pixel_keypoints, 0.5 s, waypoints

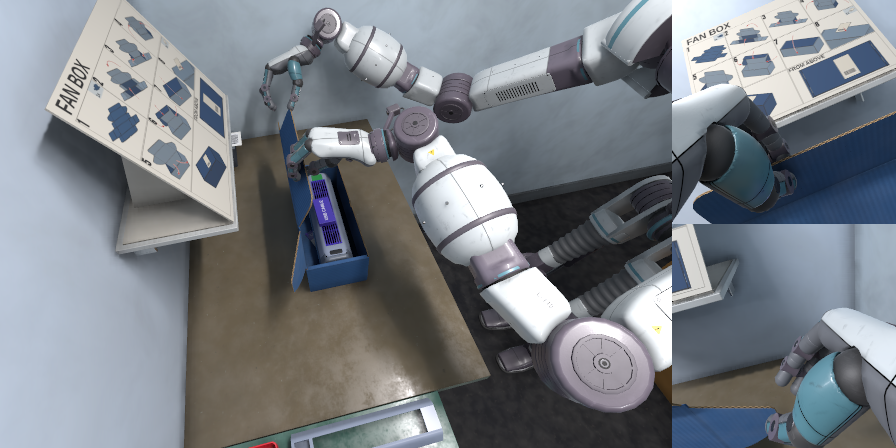R -159 -351 1018, -6 99 13, -99 -8 10, 34, tips 21 31 153, 30 85 155, 6 85 155. L -72 -116 760, -59 42 69, 81 21 56, 0, tips 22 -51 151, 30 -70 151, 8 -68 155. Base. Camera 846, -3 -61 -79

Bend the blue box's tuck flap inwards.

R447255500456320500435319501t500500500i500500501m500500500 L506374514474421506466416505t503472486i500509496m499519491 B500500500
